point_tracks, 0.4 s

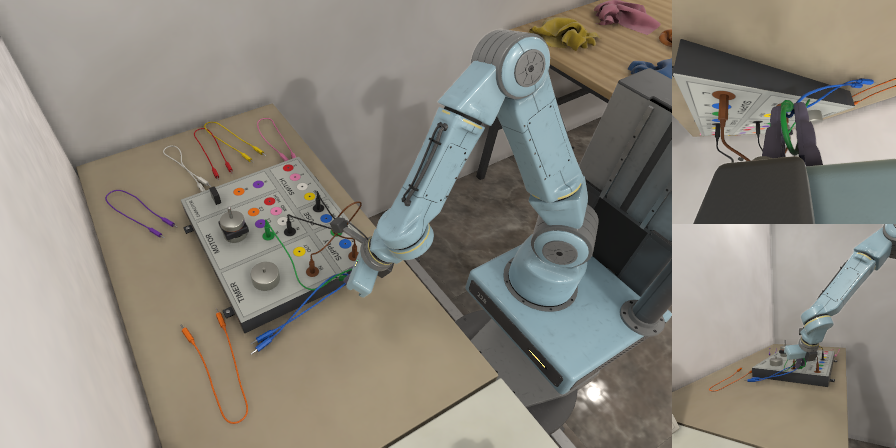R 33 102 1013, -47 46 75, -32 71 -63, 11. Base. Camera 918, -2 -67 -74
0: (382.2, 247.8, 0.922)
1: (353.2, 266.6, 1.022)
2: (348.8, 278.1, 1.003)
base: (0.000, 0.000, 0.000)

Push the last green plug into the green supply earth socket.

0: (367.6, 224.2, 0.883)
1: (351.2, 251.0, 0.987)
2: (346.3, 257.9, 0.975)
